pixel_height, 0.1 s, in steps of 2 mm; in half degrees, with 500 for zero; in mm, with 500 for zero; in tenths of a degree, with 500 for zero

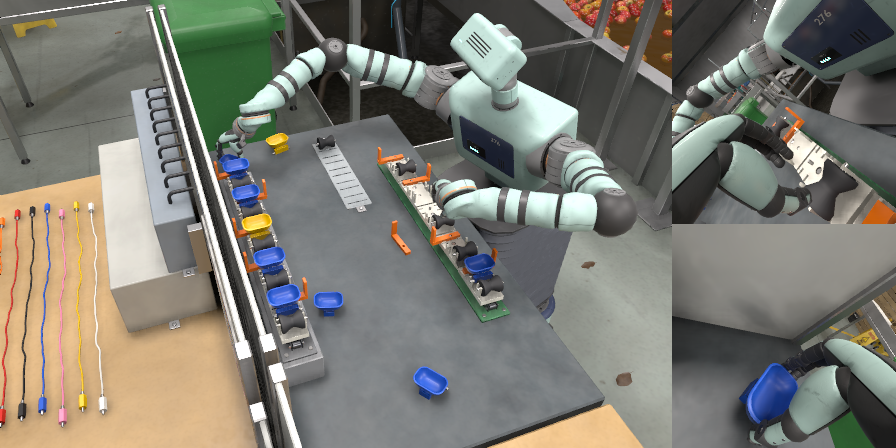R -322 1018 1379, 0 100 0, -89 0 46, 62, tips 13 5 105, 17 82 106, 3 77 106. L 236 944 1077, -4 96 28, 14 28 -95, 33, tips 12 -16 104, 17 -62 106, 3 -62 105. Base. Camera 1904, -1 68 73, 100 2 0

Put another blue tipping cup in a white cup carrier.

R231159443500500500483t500518499i500491502m500490499 L432207479494528500499t500500500i500499500m500500500 B500500500
